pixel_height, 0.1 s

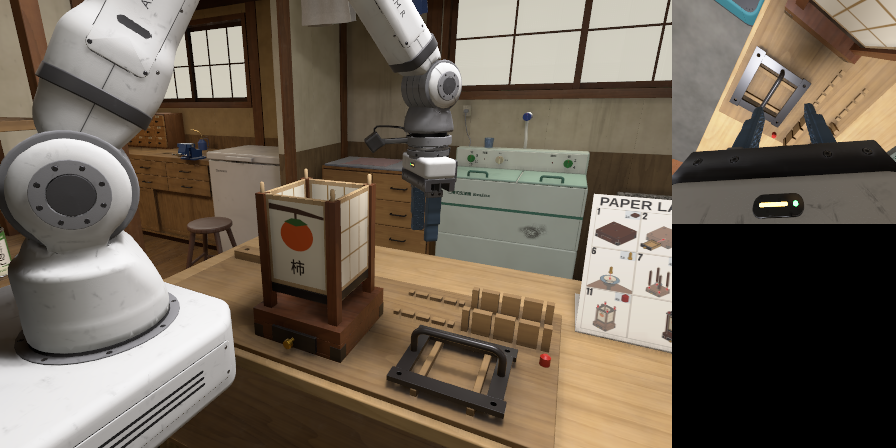R 143 213 646, 0 100 0, -16 0 99, 50. Base. Camera 482, 0 30 95, 100 2 0

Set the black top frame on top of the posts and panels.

R437262212500531500500
